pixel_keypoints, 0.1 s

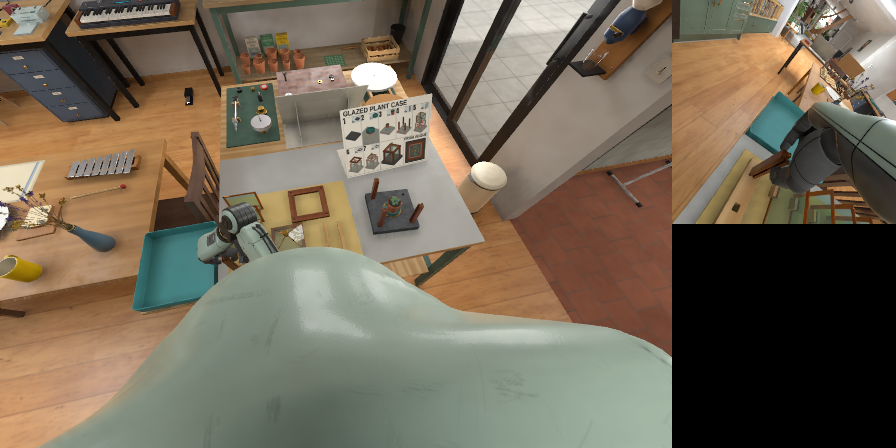R -375 121 820, -3 43 90, -98 18 -11, 18, tips 19 30 149, 20 82 151, 8 52 89, -13 49 80. Camera 934, 0 -46 -89

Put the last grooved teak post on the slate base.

R374534502394551502386553503t500500500i500500500m500500500r500500499
